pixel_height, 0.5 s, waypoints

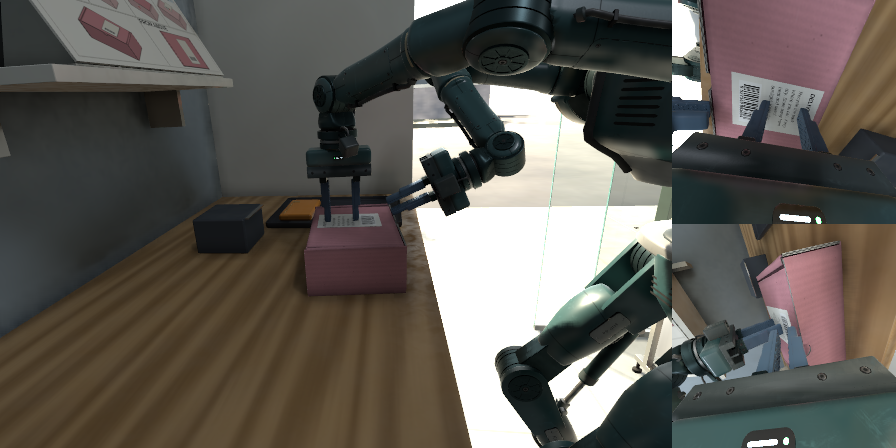R 100 198 693, -91 41 8, 41 91 -5, 12. L 0 209 681, 0 100 0, -100 0 3, 40. Base. Camera 303, -2 32 95, 100 5 0

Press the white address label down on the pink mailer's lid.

R394169145495520475538 L361207103500500499500 B500500500
